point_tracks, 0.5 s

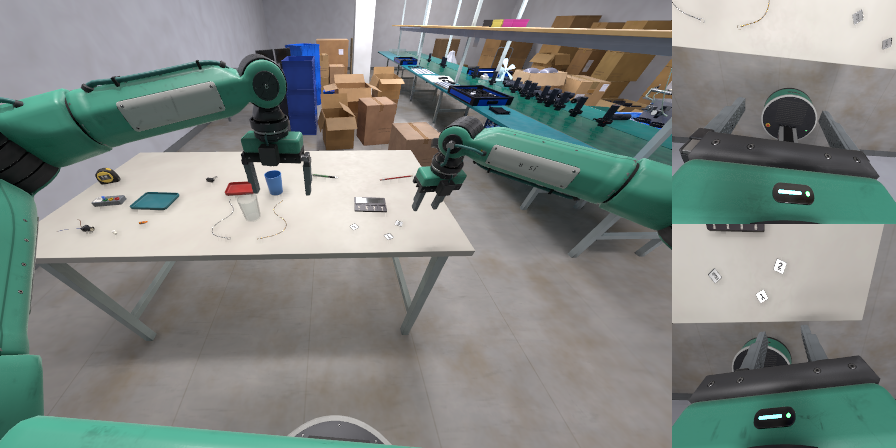R 256 -54 641, -5 63 77, 99 -9 14, 50. L -124 -82 512, 0 75 67, 100 4 -5, 110. Camera 564, 0 -75 -67
0: (442.1, 170.0, 0.549)
1: (413.0, 205.2, 0.636)
2: (435.6, 203.3, 0.646)
10: (271.0, 134.1, 0.433)
11: (309.1, 188.1, 0.510)
12: (253.1, 186.1, 0.515)

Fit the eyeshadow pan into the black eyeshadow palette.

0: (411.7, 194.9, 0.625)
1: (387.2, 220.7, 0.716)
2: (405.6, 216.0, 0.736)
10: (270.8, 134.1, 0.432)
11: (309.0, 188.1, 0.509)
12: (252.9, 186.2, 0.515)
